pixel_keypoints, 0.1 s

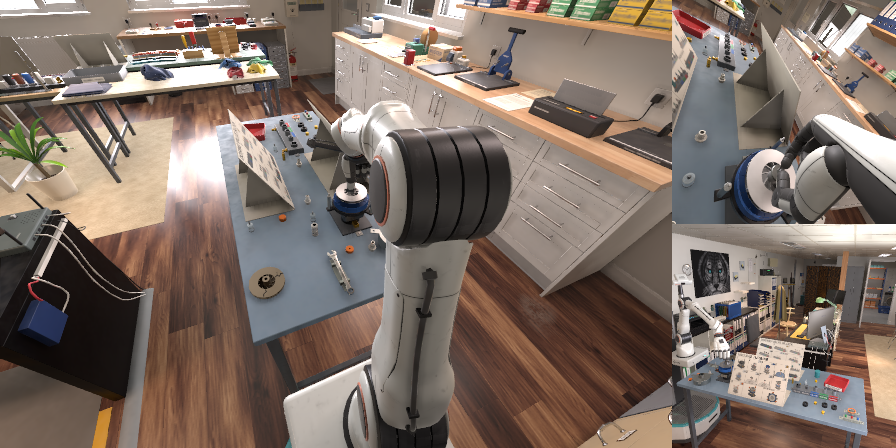R 59 -128 881, 0 70 71, 30 -68 67, 0, tips 24 53 155, 26 80 157, 9 63 91, -14 60 80, -31 59 73. Base. Head -22 45. Camera 689, 0 -71 -71

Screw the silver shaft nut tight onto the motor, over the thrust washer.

R517396500514445501517441499t502507497i501492496m500501498r499501499l501500500 B500500500
